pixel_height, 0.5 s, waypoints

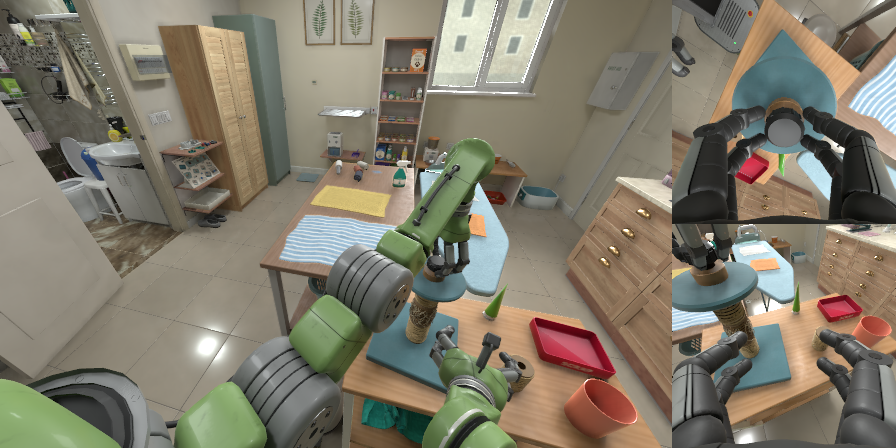R 267 479 267, 50 50 71, 82 0 -57, 80, tips 18 -48 146, 18 48 146, -18 48 146, -18 -48 146. L 248 418 455, 0 100 0, -30 0 95, 41, tips 19 28 147, 18 -29 147, -18 -29 147, -18 28 146. Camera 752, 0 56 83, 100 0 0

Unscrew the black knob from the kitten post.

R472351273500500500501t500500500i500500500m500500500r500500500 L436262334500619500499t500501499i500500499m500499500r500500501
